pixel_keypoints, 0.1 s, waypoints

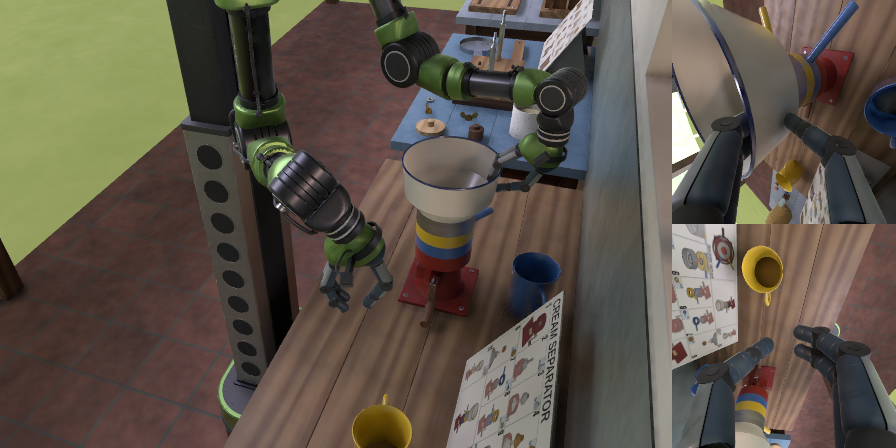R 32 122 949, 4 78 62, -100 -3 9, 21, tips 0 -20 145, 12 19 146, -12 18 147. L 343 -85 1240, -57 52 63, 76 63 17, 0, tips 0 7 145, 12 -8 146, -12 -9 146. Base. Camera 1041, -3 -78 -62

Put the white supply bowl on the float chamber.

R518527500531612500506610500t500499500i500501500m500501500 L706383496664439496658430496t500480491i500524485m500523487 B500500500
